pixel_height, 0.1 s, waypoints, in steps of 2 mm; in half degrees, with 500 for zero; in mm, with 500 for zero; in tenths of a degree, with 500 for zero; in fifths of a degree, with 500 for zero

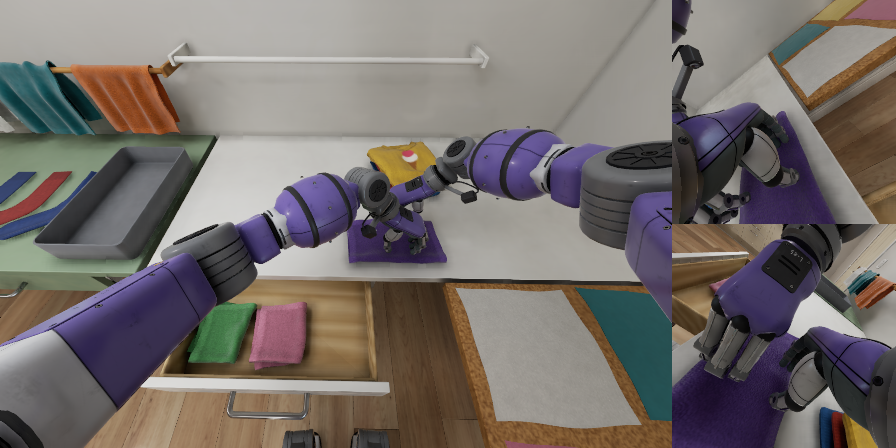R 169 516 420, -1 100 0, -100 -1 1, 44, tips 15 18 124, 21 76 126, 4 76 125, -12 77 121. L 162 516 330, 0 100 0, -100 0 0, 44, tips 15 -17 125, 21 -76 125, 4 -77 125, -13 -76 121. Base. Head 0 52. Camera 1356, 0 78 62, 100 0 0

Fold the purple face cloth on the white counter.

R396221417500500499499t500500500i500500500m500500500r500500500 L398249417500500500499t500500500i500500500m500500500r500500500 E500500
